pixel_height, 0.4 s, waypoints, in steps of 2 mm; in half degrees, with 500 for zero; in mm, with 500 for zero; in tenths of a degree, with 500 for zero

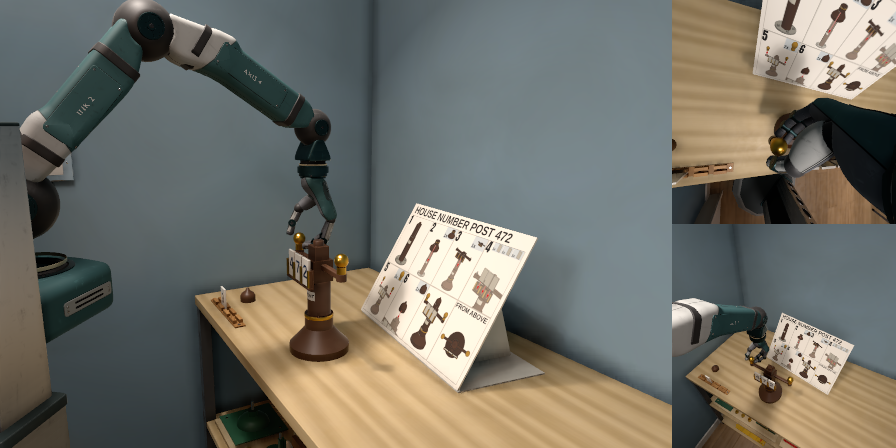R -79 238 1071, -59 80 12, 78 60 -16, 30, tips 15 24 124, 24 69 125, 7 68 125. Base. Camera 1278, 0 19 98, 100 0 0

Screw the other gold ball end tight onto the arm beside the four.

R299235520500394500500t501500500i500500500m500501500 B500500500
